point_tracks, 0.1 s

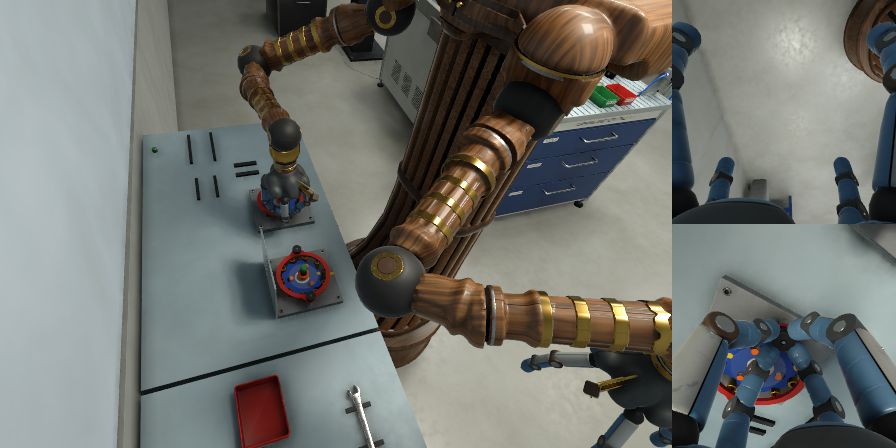R -151 -38 1119, -9 63 77, -99 -2 -10, 20, tips 0 -20 178, 19 0 178, 0 20 179, -20 -1 179. L 448 309 650, -9 64 76, -85 -45 28, 195, tips 0 110 179, 110 0 179, 0 -110 179, -110 0 179. Base. Camera 1763, 9 -64 -77
0: (284.4, 181.8, 1.026)
1: (291.6, 210.6, 1.121)
2: (278.3, 210.2, 1.117)
3: (0.000, -0.020, 0.178)
4: (0.019, 0.000, 0.178)
5: (0.000, 0.020, 0.179)
6: (-0.020, -0.001, 0.179)
10: (640.1, 377.5, 0.558)
11: (529.6, 365.0, 0.679)
12: (657.5, 437.1, 0.620)
13: (0.000, 0.110, 0.179)
14: (0.110, 0.000, 0.179)
15: (0.000, -0.110, 0.179)
16: (-0.110, 0.000, 0.179)
base: (0.000, 0.000, 0.000)

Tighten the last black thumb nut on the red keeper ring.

0: (284.4, 181.8, 1.026)
1: (288.5, 211.8, 1.116)
2: (281.1, 208.9, 1.120)
3: (0.000, -0.010, 0.173)
4: (0.004, 0.003, 0.170)
5: (-0.001, 0.004, 0.170)
6: (-0.004, 0.001, 0.170)
10: (640.0, 377.6, 0.558)
11: (529.6, 365.1, 0.680)
12: (657.5, 437.2, 0.620)
